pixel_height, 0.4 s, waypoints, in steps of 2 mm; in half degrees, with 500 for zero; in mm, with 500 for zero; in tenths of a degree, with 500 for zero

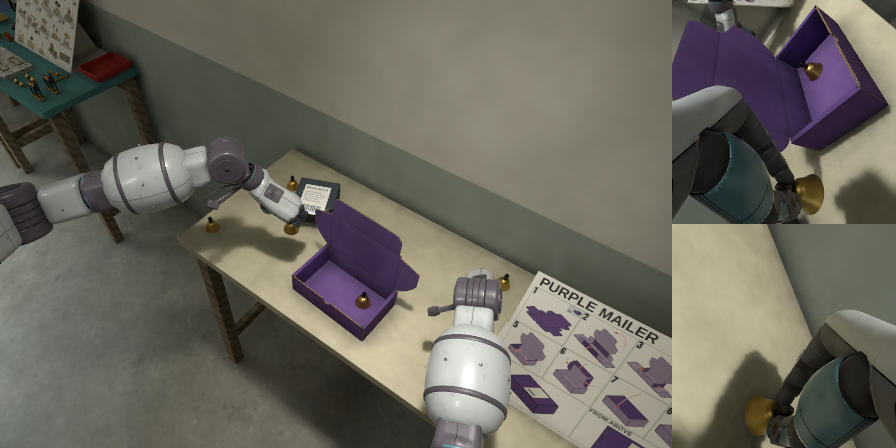R 396 972 589, 42 91 -6, 17 -1 98, 3, tips 21 41 153, 24 74 155, 9 54 92. L -87 882 790, 19 91 38, -89 -1 45, 0, tips 22 -42 153, 24 -69 155, 9 -55 82. Base. Camera 1809, 2 75 66, 100 -3 0

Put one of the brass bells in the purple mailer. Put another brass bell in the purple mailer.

R484308418500500500497t501505499i501493498m500500497 L319241464499507499499t500495499i501506498m500500500 B500500500
